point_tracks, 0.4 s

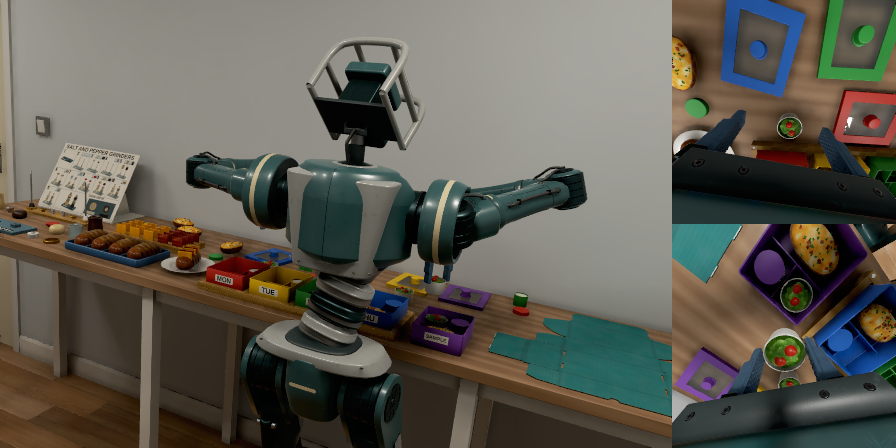R 276 146 1536, -10 97 22, -85 4 -53, 56. L -197 17 1855, -10 97 23, 83 21 -52, 102. Base. Camera 585, 10 -97 -23
0: (442.3, 234.1, 1.509)
1: (446.7, 275.4, 1.556)
2: (425.5, 277.9, 1.516)
10: (277.8, 192.5, 1.828)
11: (289.7, 232.2, 1.824)
12: (261.0, 224.3, 1.887)
base: (0.000, 0.000, 0.000)

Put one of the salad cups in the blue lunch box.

0: (399.9, 227.4, 1.507)
1: (405.3, 269.4, 1.551)
2: (382.8, 270.7, 1.518)
10: (277.8, 192.6, 1.828)
11: (289.7, 232.3, 1.824)
12: (261.0, 224.4, 1.887)
